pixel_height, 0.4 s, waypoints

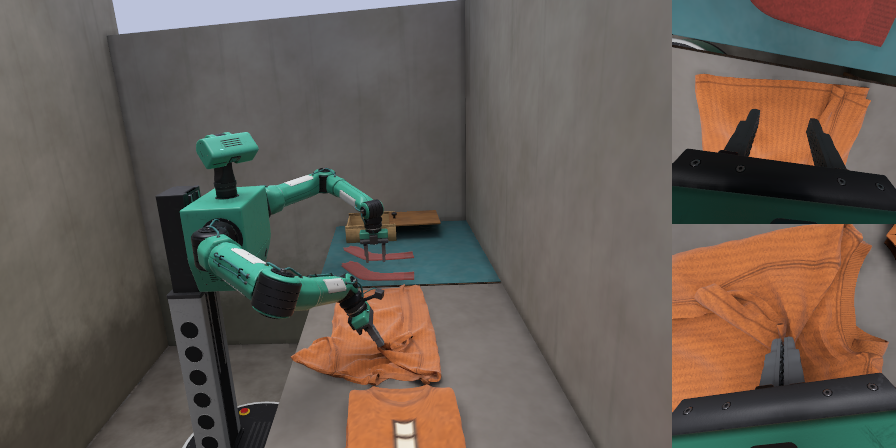R 72 775 1329, 48 88 -5, -10 0 -99, 2. L 105 697 1838, 1 100 0, 99 -1 -10, 56. Base. Camera 840, -2 28 96, 100 8 0

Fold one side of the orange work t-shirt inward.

R375351028498500487498 L375258143 B500500500
